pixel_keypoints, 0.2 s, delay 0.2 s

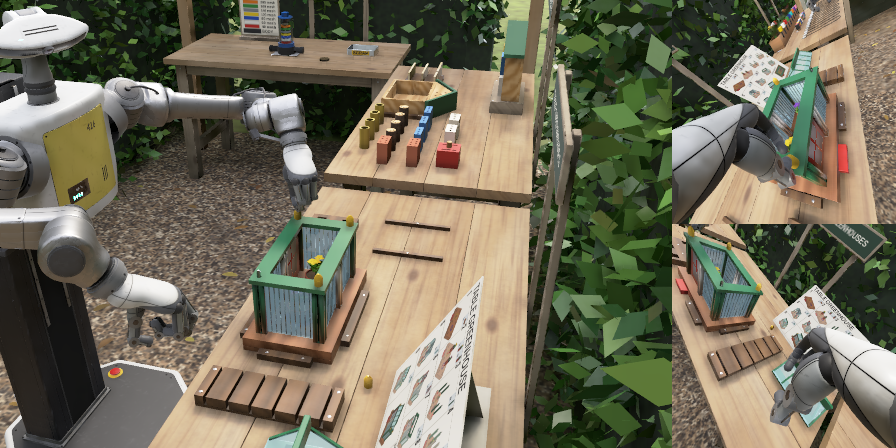R -283 193 1076, 1 87 49, 97 -13 22, 19, tips 16 26 122, 17 76 123, 7 47 80, -11 44 71. L -91 -39 1566, 1 88 47, -35 -44 83, 0, tips 18 -39 122, 19 -62 124, 6 -46 80, -11 -43 71. Base. Camera 926, -1 -88 -48

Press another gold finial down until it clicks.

R318583500317675500339670499t500501500i500500500m500500500r500500500 L459412504460477505464484502t501494499i501506498m500500499r500500499 B500500500
